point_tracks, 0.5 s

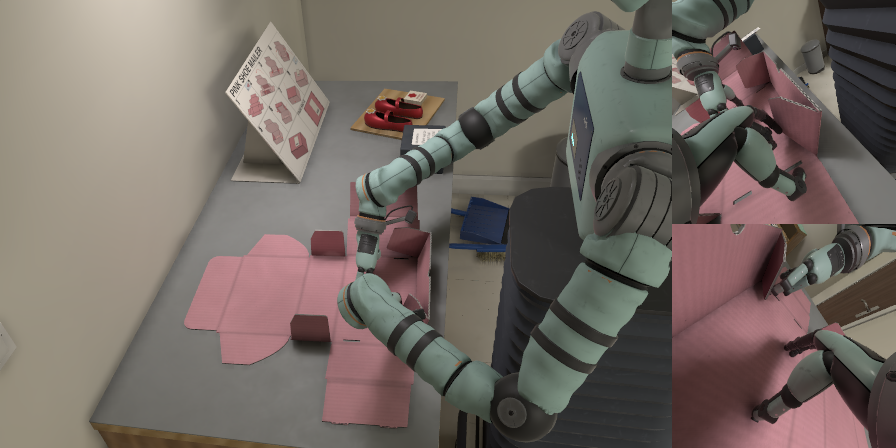R 64 126 1279, -3 75 66, -27 62 -73, 81, tips 13 -9 102, 18 89 104, 3 89 105. L 125 201 1159, 33 77 54, -8 60 -80, 38, tips 13 -5 96, 13 -74 97, 5 -37 62. Base. Camera 937, -8 -76 -64
0: (369.4, 240.7, 1.201)
1: (370.9, 266.6, 1.316)
2: (359.7, 299.9, 1.243)
3: (0.013, -0.009, 0.102)
4: (0.018, 0.089, 0.104)
5: (0.003, 0.089, 0.105)
10: (382.8, 283.3, 1.094)
11: (400.8, 340.0, 1.136)
12: (400.5, 317.7, 1.182)
13: (0.013, -0.005, 0.096)
14: (0.013, -0.074, 0.097)
15: (0.005, -0.037, 0.062)
base: (0.000, 0.000, 0.000)

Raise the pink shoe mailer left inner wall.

0: (368.9, 245.0, 1.207)
1: (370.8, 270.7, 1.320)
2: (360.8, 301.6, 1.255)
3: (0.015, -0.006, 0.103)
4: (0.017, 0.089, 0.104)
5: (0.005, 0.086, 0.107)
10: (333.9, 287.3, 1.083)
11: (353.4, 340.3, 1.134)
12: (354.2, 323.6, 1.167)
13: (0.013, -0.018, 0.091)
14: (0.014, -0.060, 0.090)
15: (0.005, -0.037, 0.060)
